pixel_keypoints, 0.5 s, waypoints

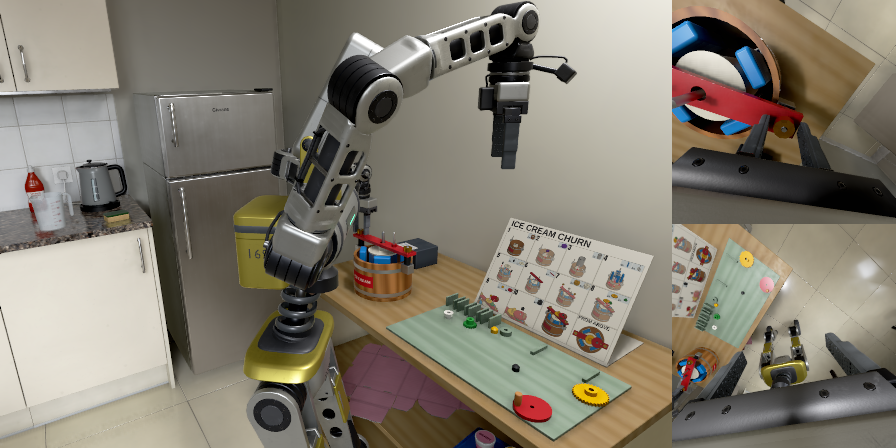R 286 -118 806, 2 95 30, -18 30 -94, 110. L 89 21 1668, 2 95 30, -71 -20 67, 39. Base. Camera 712, -2 -95 -30

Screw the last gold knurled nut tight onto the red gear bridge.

R670288500 L524459500516508485532507515 B500500500
